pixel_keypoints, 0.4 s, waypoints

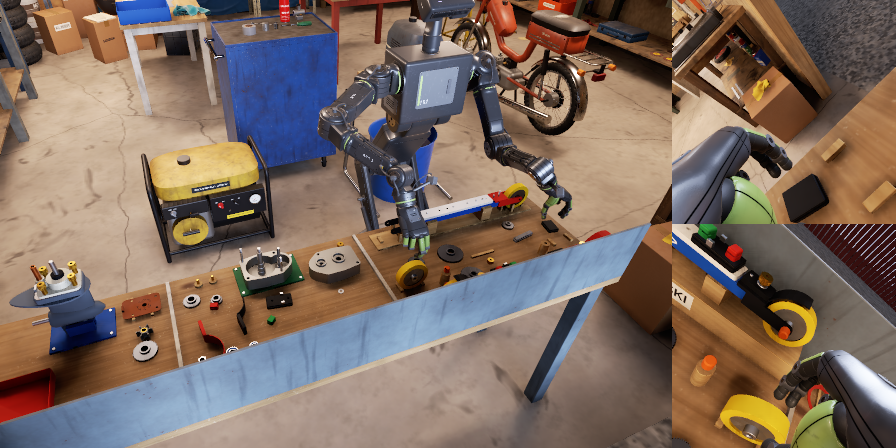R 237 71 1405, -1 77 64, 37 60 -71, 39, tips 15 20 124, 24 73 125, 6 74 125, -10 40 66, -21 39 59. L 771 -32 1662, -2 77 64, -98 11 -16, 53, tips 15 -13 124, 24 -81 126, 7 -81 125, -10 -40 66, -21 -39 60. Base. Camera 1089, 1 -77 -64

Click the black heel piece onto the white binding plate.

R582488500572524502583544498t500500500i500500500m500500500r500500500l500500500 L725449511706491511722488510t500500500i501499500r500500500l500500500 B500500500
